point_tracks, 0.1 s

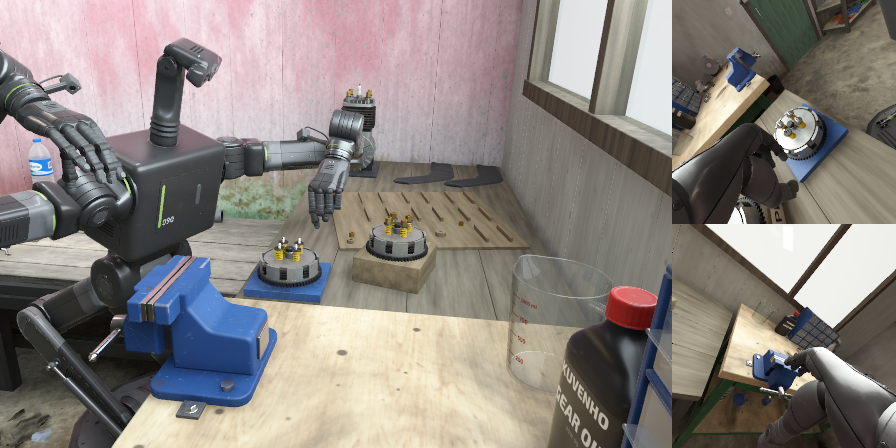R -373 -66 849, 28 95 17, 82 -15 -55, 96, tips 15 -12 123, 21 106 124, 4 106 125, -13 107 122, -28 104 102. L -34 -10 1251, -2 94 34, 37 -31 87, 18, tips 15 -23 125, 15 -69 125, 7 -44 74, -10 -40 66, -21 -39 60. Base. Camera 541, 2 -94 -34
0: (63.1, 102.8, 0.829)
1: (70.0, 186.7, 0.881)
2: (114.4, 172.2, 0.817)
3: (0.015, -0.012, 0.123)
4: (0.021, 0.106, 0.124)
5: (0.004, 0.106, 0.125)
6: (-0.013, 0.107, 0.122)
7: (-0.028, 0.104, 0.102)
10: (320.8, 166.7, 1.209)
11: (323.4, 216.0, 1.267)
12: (316.7, 221.1, 1.234)
13: (0.015, -0.023, 0.125)
14: (0.015, -0.069, 0.125)
15: (0.007, -0.044, 0.074)
16: (-0.010, -0.040, 0.066)
17: (-0.021, -0.039, 0.060)
base: (0.000, 0.000, 0.000)

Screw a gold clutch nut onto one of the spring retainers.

0: (63.1, 102.7, 0.830)
1: (69.9, 186.6, 0.881)
2: (114.3, 172.1, 0.818)
10: (327.9, 165.9, 1.245)
11: (328.7, 213.9, 1.302)
12: (325.2, 218.7, 1.270)
13: (0.015, -0.027, 0.125)
14: (0.015, -0.067, 0.125)
15: (0.007, -0.043, 0.073)
